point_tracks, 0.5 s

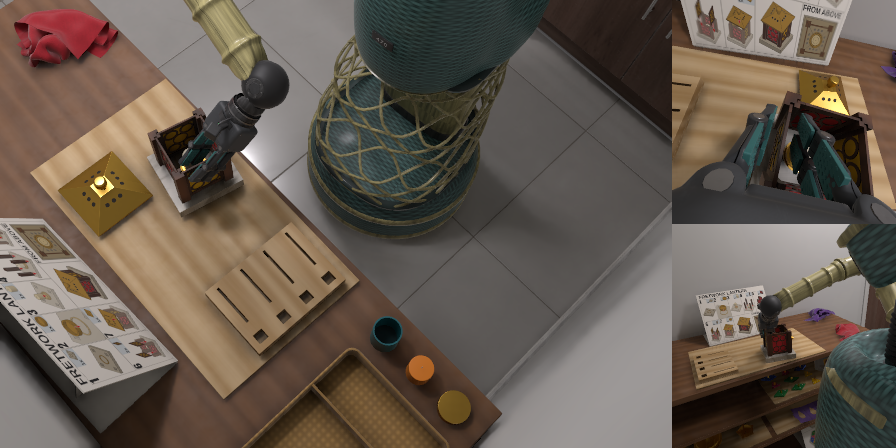R -271 -114 1511, -62 60 51, -53 -79 30, 30. Camera 1506, 6 -38 -92
0: (231.0, 124.4, 1.450)
1: (203.6, 174.9, 1.503)
2: (191.5, 155.3, 1.518)

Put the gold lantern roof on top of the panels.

0: (230.4, 118.0, 1.432)
1: (205.6, 174.2, 1.481)
2: (187.5, 144.9, 1.503)
